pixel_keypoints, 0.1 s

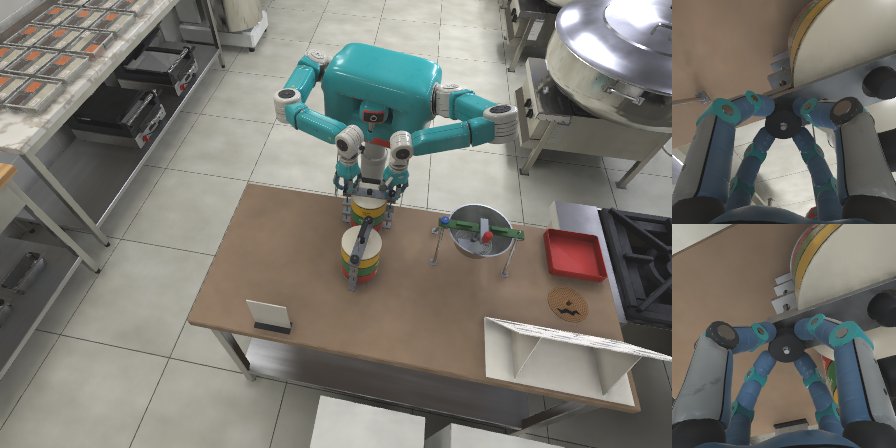R 40 -133 1335, -1 59 81, 22 79 -57, 26, tips 0 -18 123, 20 0 123, 0 21 123, -19 0 123. L 196 -108 1318, -1 59 81, -98 17 -13, 25, tips 0 19 123, 20 0 124, 0 -20 124, -19 0 123. Base. Camera 1201, 0 -59 -81

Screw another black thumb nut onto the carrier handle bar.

R511405500505435500515449500t500495500i503500500m500504500r495500500 L560415500549458495561447505t500505500i504500500m500496500r496500500 B500500500
